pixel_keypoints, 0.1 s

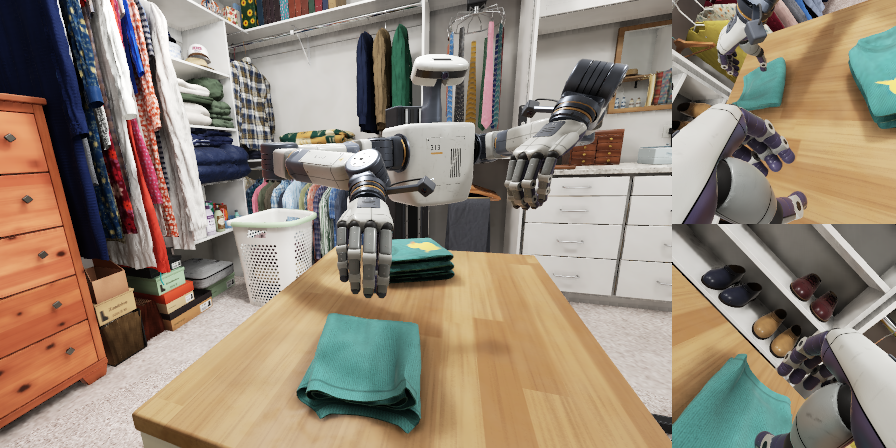R 56 86 422, -4 99 -15, -10 -15 -98, 56, tips 15 11 124, 21 82 125, 4 82 125, -12 83 122, -27 85 109. L 352 -44 548, 6 97 22, 95 -12 30, 28, tips 15 -26 124, 21 -69 126, 4 -69 125, -12 -68 121, -28 -71 109. Base. Camera 282, -5 -97 -22

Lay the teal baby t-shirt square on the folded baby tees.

R538470561537588540535587562t500500500i500501500m500500500 Lt500500500i500499500r500500500l500500500 B500500500
